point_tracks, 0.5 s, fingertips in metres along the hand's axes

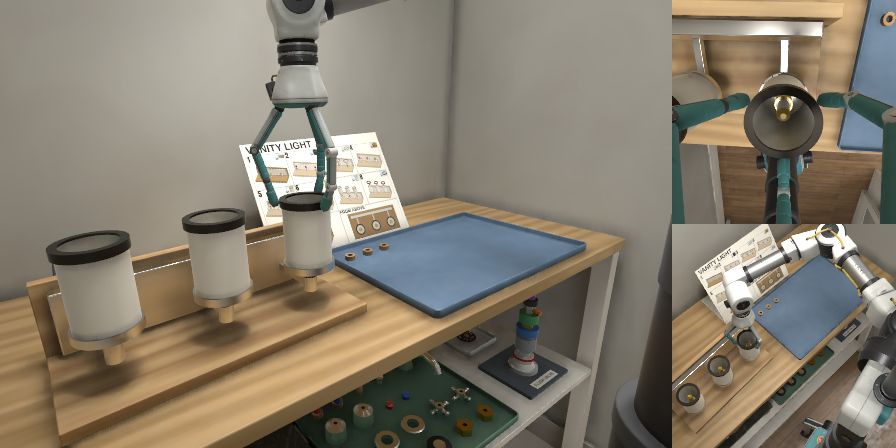R -50 -42 669, 3 95 30, 99 -7 14, 87, tips 0 -49 199, 42 24 199, -45 26 199. Base. Camera 369, -3 -95 -30
0: (300.4, 121.9, 0.633)
1: (271.6, 199.3, 0.661)
2: (336.6, 195.1, 0.676)
3 thumb: (0.000, -0.049, 0.199)
4 index: (0.042, 0.024, 0.199)
5 middle: (-0.045, 0.026, 0.199)
base: (0.000, 0.000, 0.000)

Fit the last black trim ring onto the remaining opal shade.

0: (312.7, 73.7, 0.628)
1: (278.7, 154.0, 0.655)
2: (352.5, 150.4, 0.672)
3 thumb: (0.000, -0.057, 0.199)
4 index: (0.049, 0.028, 0.199)
5 middle: (-0.050, 0.028, 0.199)
